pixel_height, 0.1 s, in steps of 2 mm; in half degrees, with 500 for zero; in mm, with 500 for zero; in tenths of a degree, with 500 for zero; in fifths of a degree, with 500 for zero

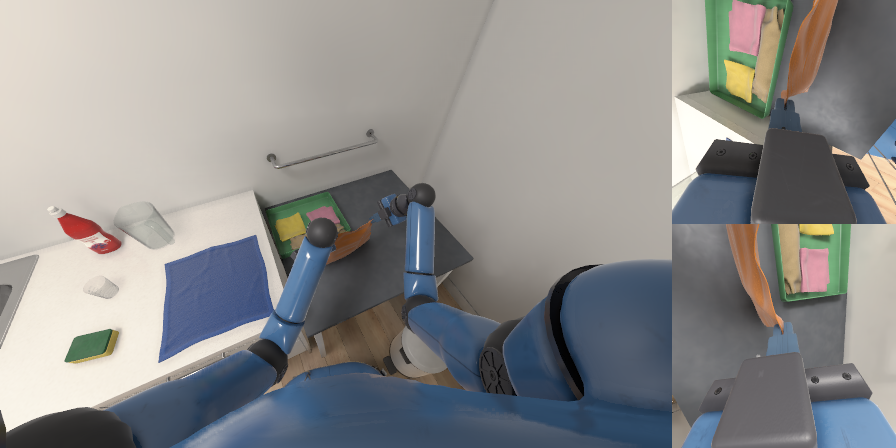R 143 644 525, -45 84 31, -41 -50 76, 2. L -47 643 421, -6 89 46, 43 44 -79, 2. Base. Head -10 52. Camera 1630, 0 79 61, 100 0 0

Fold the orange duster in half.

R374218493500500500501 L321241494500500500501 B500500500
